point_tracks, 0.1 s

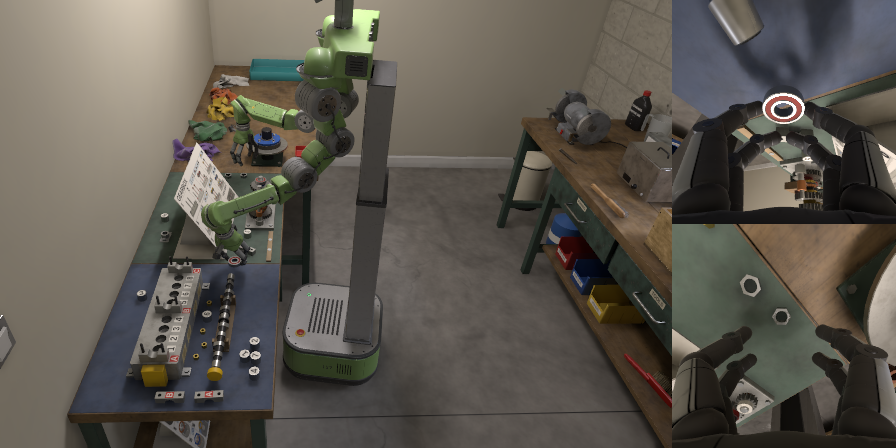R -413 -297 2302, -4 81 59, 60 -45 66, 71, tips 19 -43 146, 18 43 147, -18 43 147, -18 -42 147. L -355 114 1808, 9 57 82, -92 -26 29, 41, tips 19 28 146, 18 -29 146, -18 -10 141, -18 11 141. Base. Camera 2023, 5 -81 -58
0: (242.6, 133.5, 2.231)
1: (237.0, 161.3, 2.272)
2: (251.2, 154.0, 2.332)
3: (0.019, -0.043, 0.146)
4: (0.018, 0.043, 0.147)
5: (-0.018, 0.043, 0.147)
6: (-0.018, -0.042, 0.147)
10: (226.7, 236.7, 1.710)
11: (228.4, 252.7, 1.816)
12: (243.2, 257.5, 1.799)
13: (0.019, 0.028, 0.146)
14: (0.018, -0.029, 0.146)
15: (-0.018, -0.010, 0.141)
16: (-0.018, 0.011, 0.141)
base: (0.000, 0.000, 0.000)

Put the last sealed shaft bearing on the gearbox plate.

0: (242.6, 133.5, 2.232)
1: (237.0, 161.2, 2.272)
2: (251.2, 154.0, 2.332)
10: (223.7, 225.1, 1.705)
11: (228.8, 241.4, 1.812)
12: (239.6, 245.4, 1.796)
13: (0.019, 0.014, 0.142)
14: (0.018, -0.010, 0.140)
15: (-0.018, -0.011, 0.141)
16: (-0.018, 0.010, 0.141)
